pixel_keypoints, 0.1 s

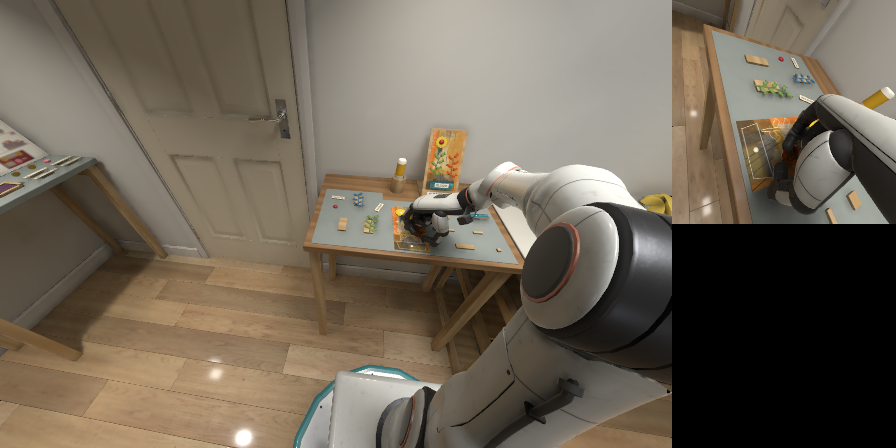R 268 44 734, -4 75 66, -63 -53 56, 11, tips 25 42 154, 25 87 156, 9 63 92, -14 60 81, -31 59 74. Base. Camera 536, 0 -73 -69

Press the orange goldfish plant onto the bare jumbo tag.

R592475500585524496575514504t500497500i500502500m500499500r500500500l500500500 B500500500
